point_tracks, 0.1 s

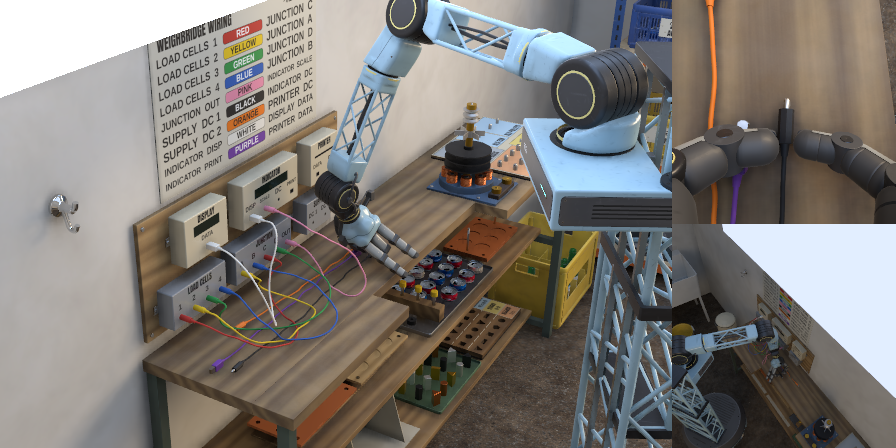R 90 74 2570, 32 55 77, 80 27 -53, 10, tips 0 -16 154, 30 122 159, 0 17 160, -30 122 159. Base. Camera 2041, 1 -89 -45
0: (355.3, 226.0, 2.478)
1: (364.6, 249.5, 2.578)
2: (373.9, 252.7, 2.562)
3: (0.000, -0.016, 0.154)
4: (0.030, 0.122, 0.159)
5: (0.000, 0.017, 0.160)
6: (-0.030, 0.122, 0.159)
base: (0.000, 0.000, 0.000)

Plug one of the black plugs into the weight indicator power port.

0: (355.0, 228.2, 2.479)
1: (364.0, 251.5, 2.580)
2: (375.3, 255.2, 2.561)
3: (0.000, -0.022, 0.161)
4: (0.030, 0.126, 0.156)
6: (-0.030, 0.125, 0.156)
